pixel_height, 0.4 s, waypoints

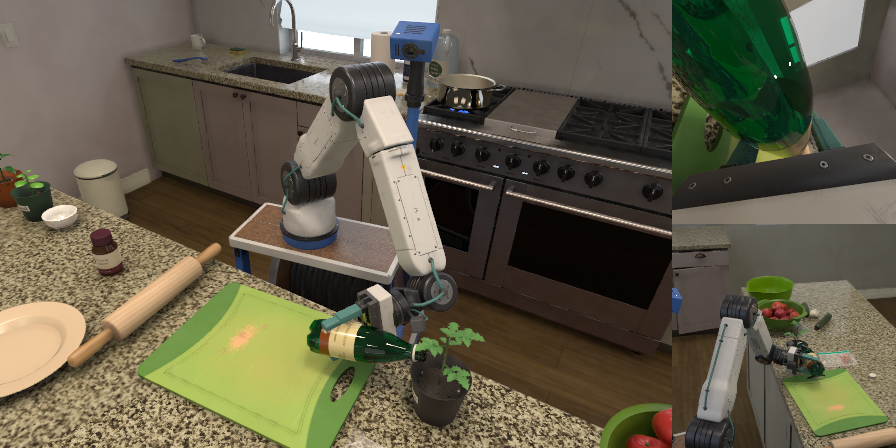R -4 629 613, -87 11 -48, -16 -98 7, 61. Camera 716, 0 53 85, 100 0 0

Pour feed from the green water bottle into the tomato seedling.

R333333101503500509497
